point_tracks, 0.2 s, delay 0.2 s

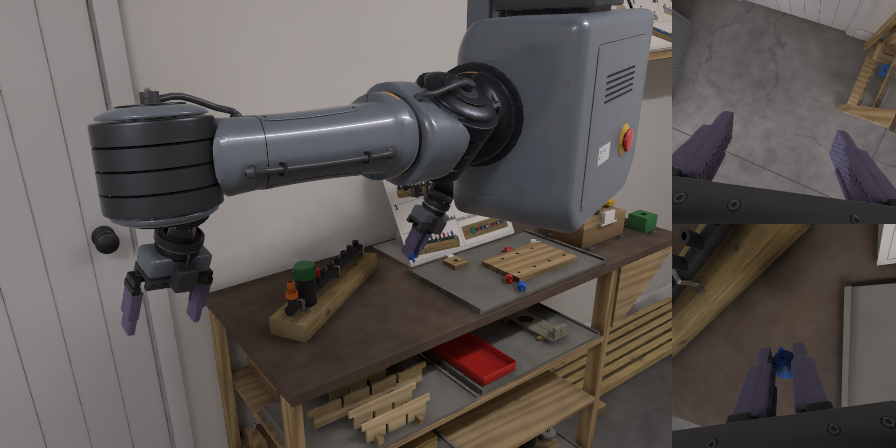R 194 70 1442, -40 86 32, 73 9 68, 19. L -264 142 852, -29 86 41, 74 -7 67, 94. Base. Camera 692, -5 -93 -36
0: (431.4, 210.0, 1.403)
1: (405.2, 249.8, 1.428)
2: (414.9, 250.6, 1.455)
10: (175.5, 249.7, 0.803)
11: (195.7, 309.6, 0.891)
12: (124.8, 323.2, 0.814)
base: (0.000, 0.000, 0.000)

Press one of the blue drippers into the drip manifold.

0: (399.5, 214.0, 1.391)
1: (363.4, 242.5, 1.432)
2: (368.9, 241.7, 1.456)
10: (175.3, 249.7, 0.803)
11: (195.6, 309.6, 0.890)
12: (124.7, 323.2, 0.814)
